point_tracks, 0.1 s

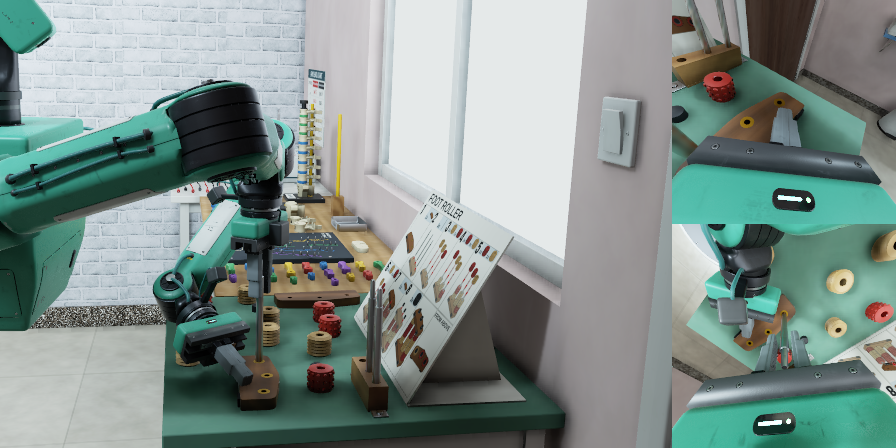R -124 104 1344, -3 98 20, 38 -18 91, 21. L -142 234 1272, 60 54 -59, -75 12 -65, 0. Camera 523, 3 -98 -20
0: (259.3, 214.5, 1.320)
1: (252.8, 289.9, 1.325)
2: (264.5, 283.7, 1.363)
10: (203.1, 327.0, 1.343)
11: (237.2, 376.4, 1.265)
12: (247.8, 373.3, 1.278)

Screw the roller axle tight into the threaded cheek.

0: (259.9, 215.1, 1.321)
1: (258.9, 290.9, 1.325)
2: (258.9, 283.9, 1.365)
10: (203.6, 329.5, 1.343)
11: (237.2, 380.2, 1.267)
12: (247.9, 377.1, 1.280)
